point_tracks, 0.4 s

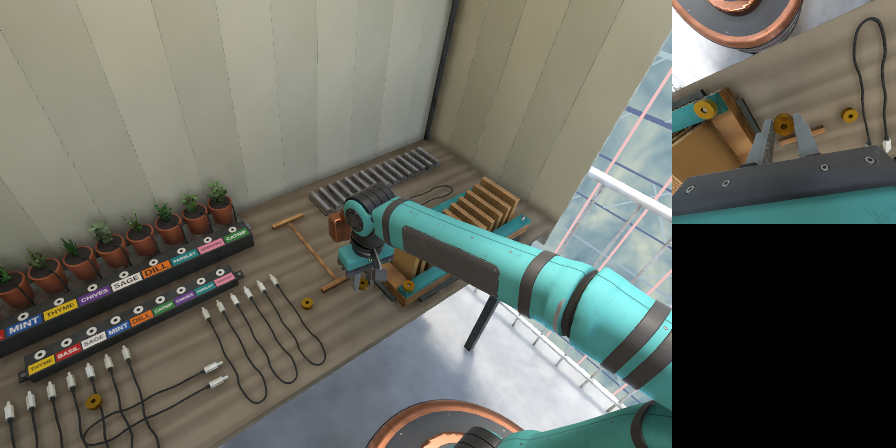R 60 132 892, -3 71 70, -90 29 -33, 27. Base. Camera 805, 3 -71 -70
0: (366.0, 246.0, 0.807)
1: (370.4, 277.8, 0.900)
2: (352.4, 284.8, 0.884)
base: (0.000, 0.000, 0.000)

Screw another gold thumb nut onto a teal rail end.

0: (367.1, 230.0, 0.821)
1: (365.8, 263.8, 0.911)
2: (360.0, 268.5, 0.901)
